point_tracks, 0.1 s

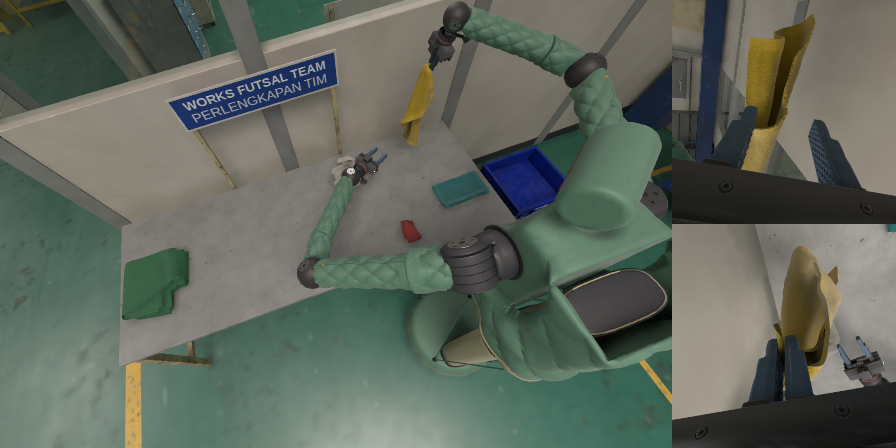R 391 -650 1206, -12 32 94, 35 90 -26, 4. L 215 -345 1422, 71 -62 35, -71 -59 39, 50. Base. Camera 2160, -9 -46 -88
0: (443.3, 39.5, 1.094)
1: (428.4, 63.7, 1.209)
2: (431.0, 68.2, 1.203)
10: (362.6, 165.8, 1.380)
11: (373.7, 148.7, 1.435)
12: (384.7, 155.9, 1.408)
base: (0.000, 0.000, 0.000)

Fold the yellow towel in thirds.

0: (443.3, 39.4, 1.093)
1: (428.6, 64.0, 1.209)
2: (430.7, 67.7, 1.204)
